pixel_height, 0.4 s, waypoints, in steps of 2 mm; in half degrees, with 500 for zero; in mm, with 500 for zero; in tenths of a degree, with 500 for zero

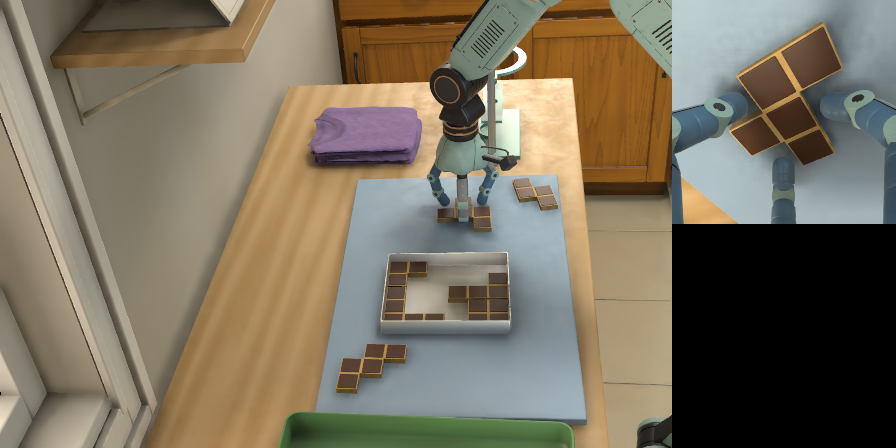R 117 971 1341, 0 100 0, -91 0 -41, 58, tips 0 -37 147, 32 19 146, -32 18 146. Base. Camera 1868, -7 59 80, 99 12 0

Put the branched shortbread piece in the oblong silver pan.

R463204447500500500477t500512500i490494500m510495500 B500500500
